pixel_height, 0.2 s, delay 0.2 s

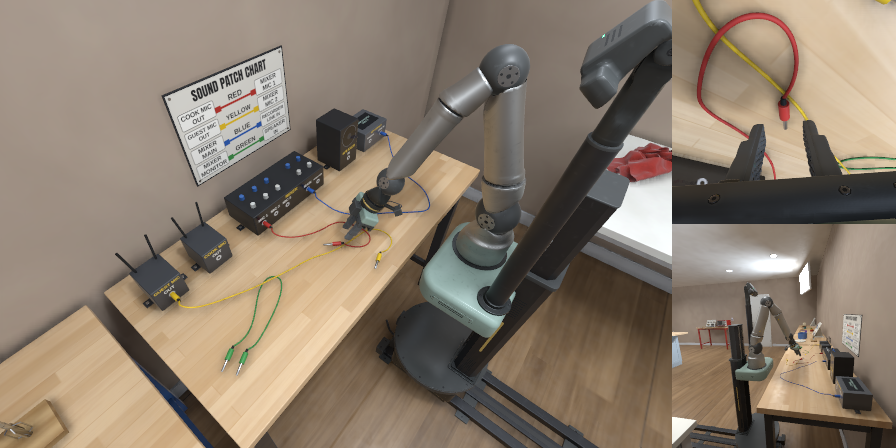R 44 812 703, -50 87 -6, 11 0 -99, 35. Base. Camera 878, 1 74 67, 100 -1 0

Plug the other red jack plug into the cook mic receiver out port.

R341237036501502500494 B500500500
